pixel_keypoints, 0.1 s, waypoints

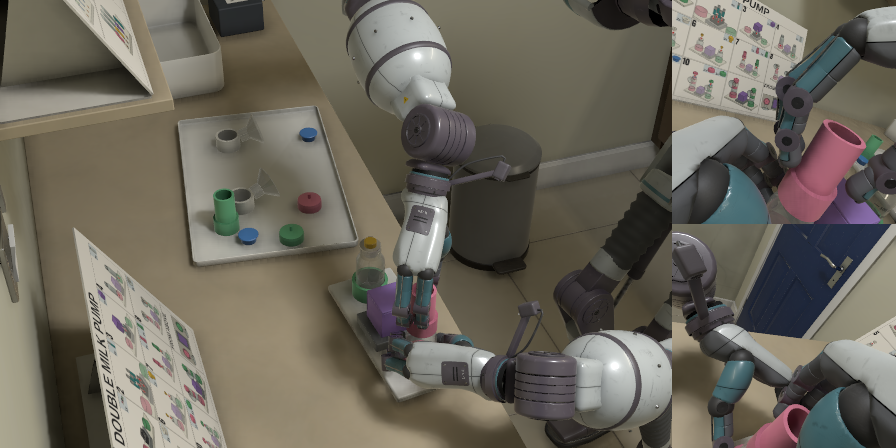R 129 117 1528, 2 78 63, -38 59 -72, 44, tips 21 26 154, 33 90 154, 10 90 155. L 132 183 1569, -14 -12 98, 98 -12 13, 41, tips 21 -27 153, 34 -89 155, 8 -89 154. Base. Camera 1213, -1 -77 -64

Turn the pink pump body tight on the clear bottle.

R585523499586592501584639497t500500500i501500500m500500500 L603706500599674499570680500t502467490i498517496m499517495 B500500500
